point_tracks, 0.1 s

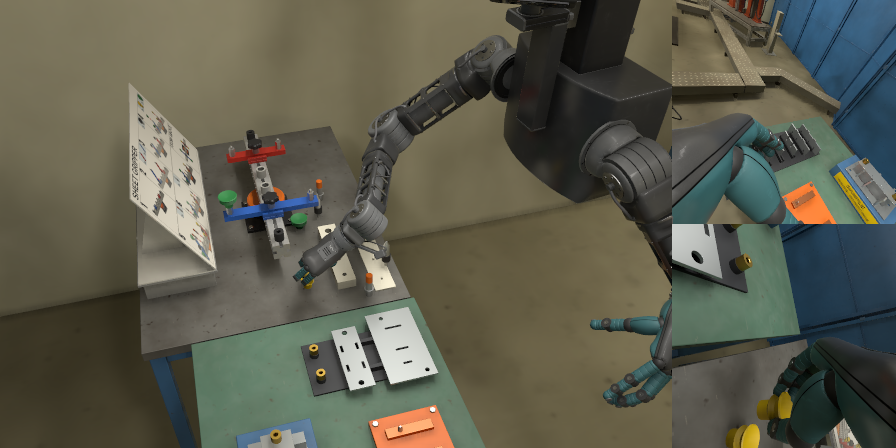R -66 124 1568, -37 36 85, -72 47 -51, 26, tips 15 27 124, 24 66 125, 6 68 125, -10 42 56. L 414 208 967, -74 36 57, 5 -81 58, 96, tips 15 12 123, 21 -106 124, 4 -106 125, -13 -107 122. Base. Camera 1202, -3 -76 -65
0: (325.8, 257.4, 1.466)
1: (315.1, 268.2, 1.580)
2: (301.6, 277.4, 1.557)
3: (0.015, 0.027, 0.124)
4: (0.024, 0.066, 0.125)
5: (0.006, 0.068, 0.125)
6: (-0.010, 0.042, 0.056)
10: (686.9, 338.1, 0.898)
11: (597.0, 323.9, 1.000)
12: (612.1, 394.9, 0.933)
13: (0.015, 0.012, 0.123)
14: (0.021, -0.106, 0.124)
15: (0.004, -0.106, 0.125)
16: (-0.013, -0.107, 0.122)
base: (0.000, 0.000, 0.000)

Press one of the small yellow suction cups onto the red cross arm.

0: (325.4, 254.5, 1.468)
1: (312.7, 266.8, 1.578)
2: (303.5, 273.0, 1.562)
3: (0.020, 0.065, 0.106)
4: (0.021, 0.046, 0.118)
5: (0.005, 0.048, 0.116)
10: (686.8, 338.1, 0.899)
11: (597.0, 323.9, 1.000)
12: (612.1, 394.8, 0.933)
base: (0.000, 0.000, -0.001)
